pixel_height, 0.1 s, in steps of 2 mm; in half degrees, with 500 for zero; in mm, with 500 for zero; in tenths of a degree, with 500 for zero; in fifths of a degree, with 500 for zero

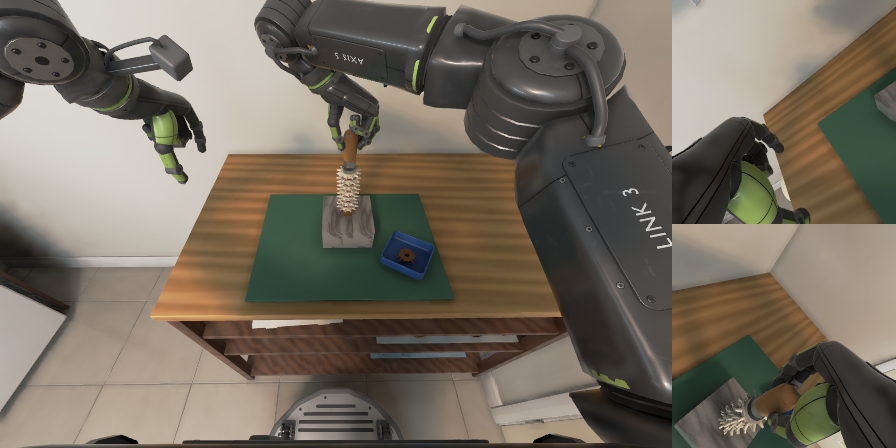R 31 268 455, 0 100 0, 95 0 32, 21, tips 13 27 124, 24 65 125, 6 63 124, -10 40 57, -21 41 52. L -240 242 354, -1 100 -1, 0 -1 -100, 47, tips 15 -4 123, 15 -89 124, 6 -44 74, -10 -41 66, -22 -39 60. Base. Head 0 49. Camera 1349, 0 75 66, 100 0 0

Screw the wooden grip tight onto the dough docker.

R350141540500509500485t504514496i499493498m500496498r500500500l500501499 L191159554500500500499t500500500i500500500m500500500r500500500l500500500 B500500500 E500500
